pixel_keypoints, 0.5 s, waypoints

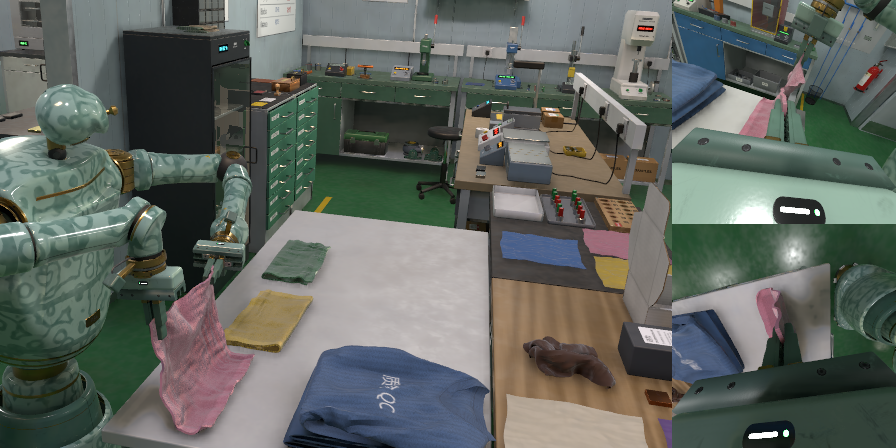R -324 196 1201, 6 95 31, -98 0 21, 3. L -273 116 1422, -6 46 -88, -100 -9 2, 3. Base. Camera 1599, 5 -94 -34

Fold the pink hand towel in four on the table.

R296592515306681517297679516 L369555513349598515357599515 B500500500
